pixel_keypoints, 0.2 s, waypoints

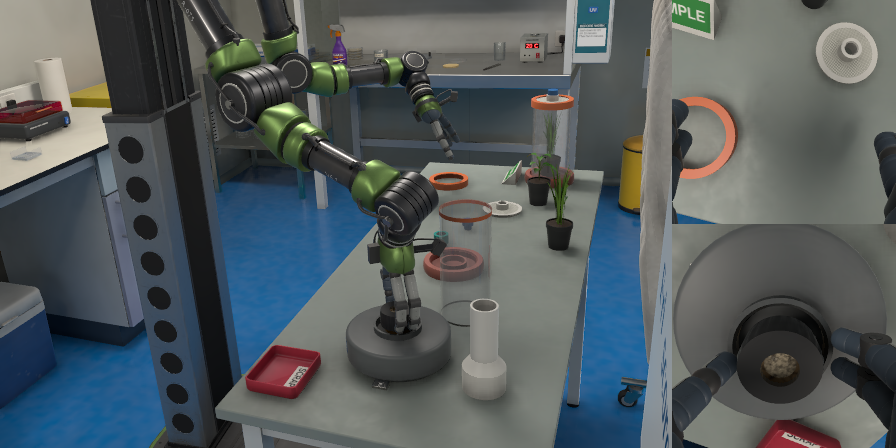R 107 151 1208, 7 92 37, 22 35 -91, 66, tips 0 -42 145, 12 41 146, -12 41 146. L 306 -205 1874, 53 82 22, -20 37 -91, 126, tips 0 75 145, 12 -74 147, -12 -74 147. Camera 695, -7 -92 -38

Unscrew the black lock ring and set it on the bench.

R558534500576614493542645509t500500500i500500500m500500500 L591326500612395501614373501
